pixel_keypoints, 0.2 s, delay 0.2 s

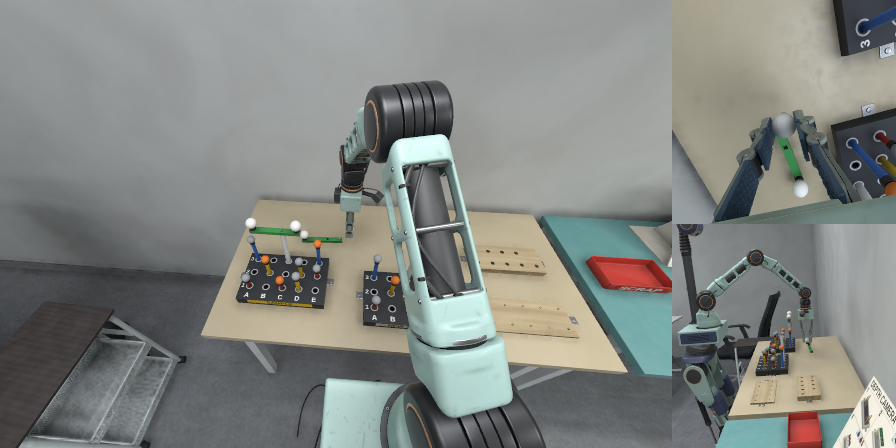R 47 15 875, 0 68 73, -10 73 -68, 29. Base. Camera 757, 0 -67 -74

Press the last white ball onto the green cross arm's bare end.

R500469548500504533499509556 B500500500
